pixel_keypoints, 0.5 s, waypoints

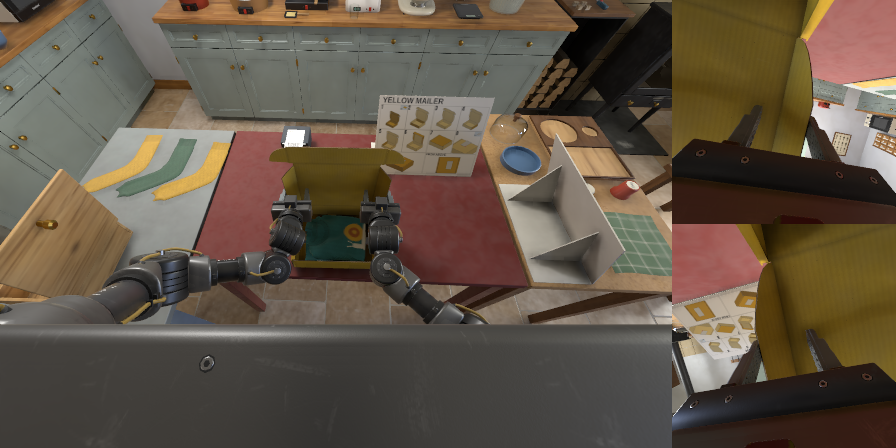R 132 -93 793, 5 -65 76, -100 -5 3, 60. L -128 -99 795, -2 -65 76, -100 2 -1, 60. Base. Head 0 60. Camera 825, 0 -50 -87

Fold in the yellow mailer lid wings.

R543490501553456501527454501 L455487500448452500470451500 B500500500 E500500
